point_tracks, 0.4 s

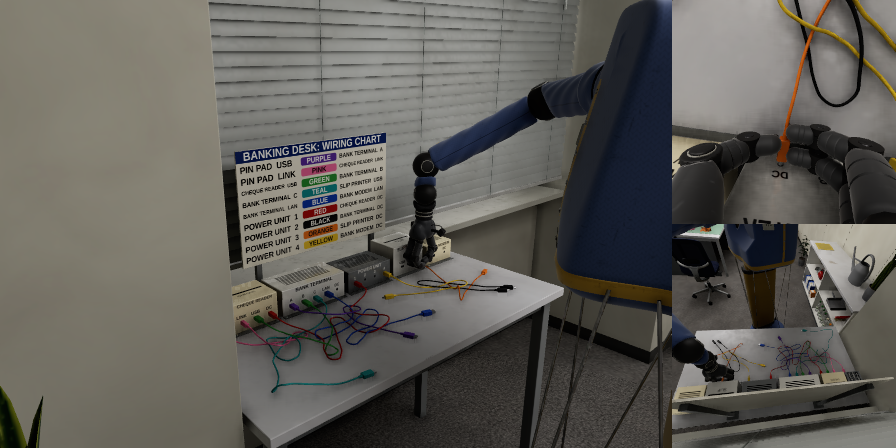R 303 146 1873, 0 95 32, -72 23 -66, 5, tips 0 -15 158, 15 11 160, -15 14 161. Camera 721, -2 -96 -29
0: (421.9, 232.4, 1.834)
1: (422.4, 263.2, 1.881)
2: (418.1, 265.2, 1.865)
3: (0.000, -0.015, 0.158)
4: (0.015, 0.011, 0.160)
5: (-0.015, 0.014, 0.161)

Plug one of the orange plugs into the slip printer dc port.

0: (419.0, 231.3, 1.845)
1: (419.2, 262.1, 1.890)
2: (415.8, 263.7, 1.877)
3: (0.000, -0.001, 0.149)
4: (0.015, 0.000, 0.154)
5: (-0.015, 0.000, 0.153)
